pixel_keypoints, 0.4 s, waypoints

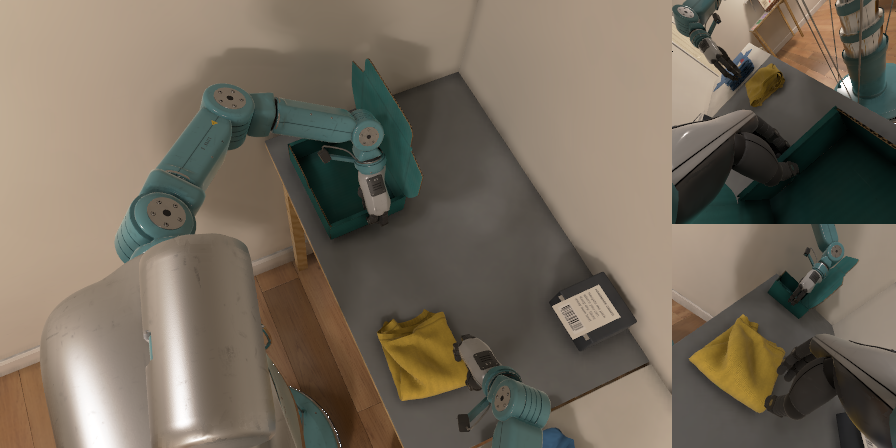R 249 279 1161, 0 43 90, -23 -88 42, 34, tips 15 22 124, 21 71 125, 4 71 125. L 76 -23 1349, -4 35 94, -40 -86 31, 6, tips 15 -35 124, 21 -56 125, 4 -56 125. Base. Camera 1254, 0 -43 -90

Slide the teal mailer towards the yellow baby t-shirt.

R641692500631733501623696499t500500500i500500500m500500500 L573533456563553459567565461t501490496i500506498m500503499 B500500500
